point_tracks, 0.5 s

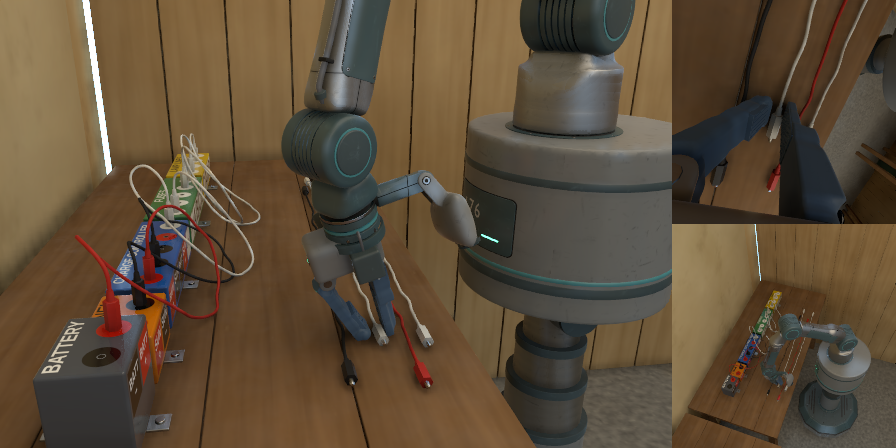R 56 123 743, 26 82 52, 94 -34 7, 17. Base. Camera 1160, 0 -94 -34
0: (357.3, 244.9, 0.681)
1: (366.4, 326.7, 0.741)
2: (393.9, 316.4, 0.744)
base: (0.000, 0.000, 0.000)

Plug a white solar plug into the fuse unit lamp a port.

0: (355.6, 250.5, 0.683)
1: (370.6, 329.5, 0.745)
2: (385.8, 323.8, 0.746)
